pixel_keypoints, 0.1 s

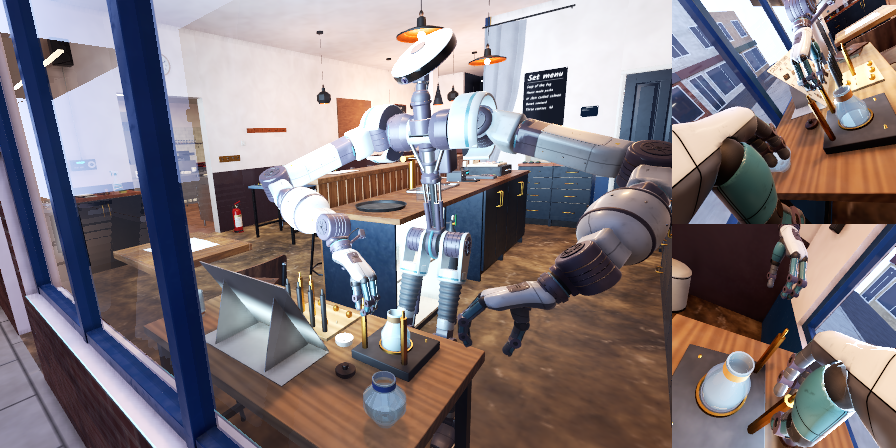R 78 237 1016, 7 98 18, 46 13 -88, 20, tips 21 38 153, 34 79 154, 9 78 154. L 338 261 786, -20 94 27, 96 24 -14, 68, tips 21 -14 153, 34 -102 155, 9 -102 154. Base. Camera 1338, -6 -97 -22

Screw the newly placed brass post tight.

R523562498519618499532625498t500500500i500500500m500500500 L668602500672683499629664501t500500500i500500500 B500500500
